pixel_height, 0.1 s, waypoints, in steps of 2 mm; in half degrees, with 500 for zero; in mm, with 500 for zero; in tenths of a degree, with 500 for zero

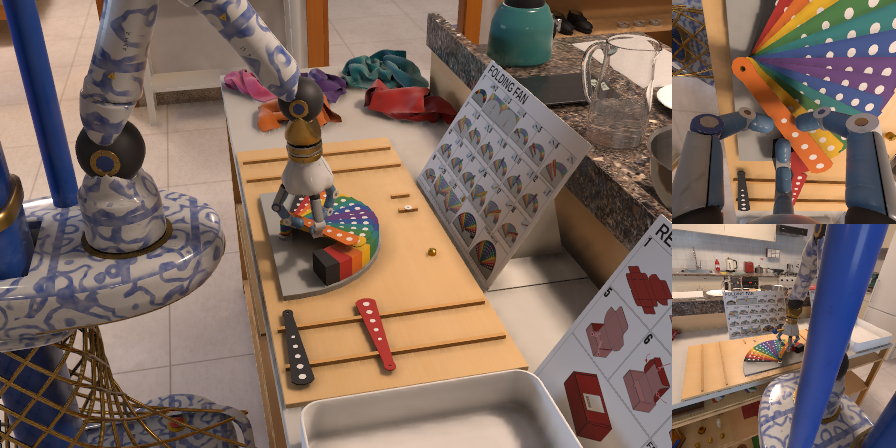R -56 701 1130, 3 100 4, 98 -3 -20, 26, tips 0 -21 132, 20 11 133, -17 9 132. Base. Camera 1573, -1 52 85, 100 2 0

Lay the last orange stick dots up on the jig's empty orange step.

R311230433501499499486t500501499i495498498m503500498 B500500500
